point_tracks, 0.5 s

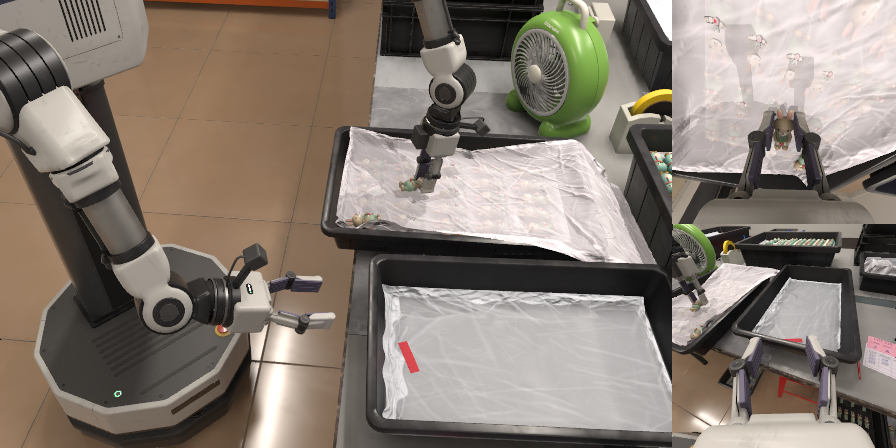R -26 112 901, 90 6 43, 28 68 -68, 56. L 178 -88 1256, -13 72 68, 28 68 -68, 25. Camera 890, 0 -71 -71
0: (236.5, 300.7, 0.850)
1: (310.6, 281.4, 0.927)
2: (324.2, 321.7, 0.875)
10: (438.3, 130.0, 1.174)
11: (428.0, 186.4, 1.240)
12: (419.7, 172.3, 1.271)

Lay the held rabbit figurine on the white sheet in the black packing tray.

0: (236.3, 300.3, 0.850)
1: (310.4, 281.0, 0.927)
2: (324.1, 321.2, 0.875)
10: (437.5, 135.4, 1.184)
11: (426.5, 189.7, 1.253)
12: (420.1, 178.7, 1.277)
